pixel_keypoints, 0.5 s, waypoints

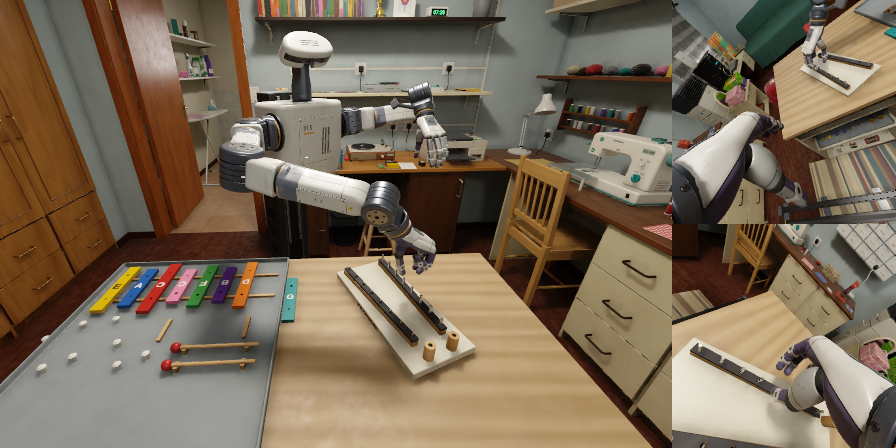R 183 110 742, -1 88 47, 95 -14 28, 25, tips 15 27 125, 24 67 125, 6 67 125, -10 40 66, -21 39 59. L 300 -219 1018, 1 89 45, -25 -43 86, 96, tips 15 12 123, 21 -106 124, 4 -106 125, -13 -107 122, -28 -104 102. Base. Camera 533, -1 -89 -45

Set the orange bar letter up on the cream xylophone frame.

R580496492564563492583557495t500499500i500501500m500500500r500500500l501500501 L591346499 B500500500
